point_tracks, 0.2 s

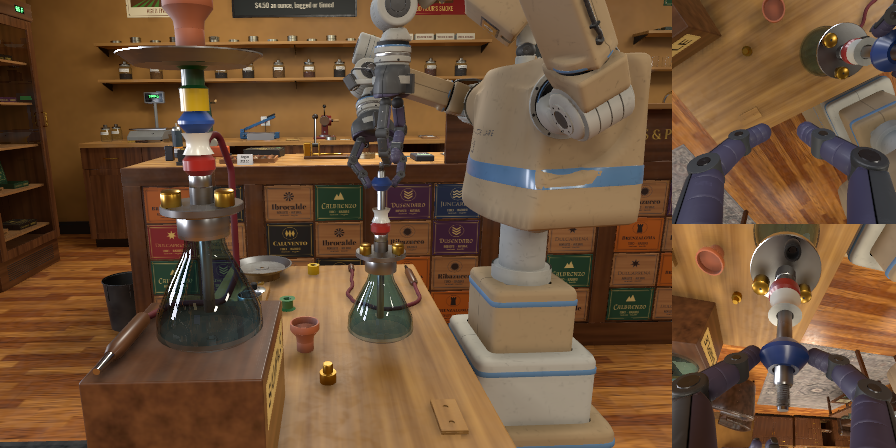R 90 -86 995, 11 95 -29, 98 -6 18, 38, tips 0 -28 146, 0 27 146. L 94 -116 844, 1 97 23, 42 -21 88, 22, tips 0 20 146, 0 -19 147. Base. Camera 462, -1 -97 -22
0: (372.0, 126.3, 1.029)
1: (365.8, 180.6, 0.990)
2: (393.7, 179.4, 1.000)
3: (0.000, -0.028, 0.146)
4: (0.000, 0.027, 0.146)
10: (391.3, 81.8, 0.817)
11: (394.4, 154.0, 0.863)
12: (386.2, 156.2, 0.826)
13: (0.000, 0.020, 0.146)
14: (0.000, -0.019, 0.147)
base: (0.000, 0.000, 0.000)

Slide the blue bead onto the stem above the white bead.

0: (372.1, 138.2, 1.035)
1: (369.4, 192.5, 0.997)
2: (390.1, 191.5, 1.005)
3: (0.000, -0.014, 0.142)
4: (0.000, 0.007, 0.140)
10: (391.3, 81.8, 0.817)
11: (394.4, 153.9, 0.863)
12: (386.2, 156.2, 0.826)
13: (0.000, 0.019, 0.146)
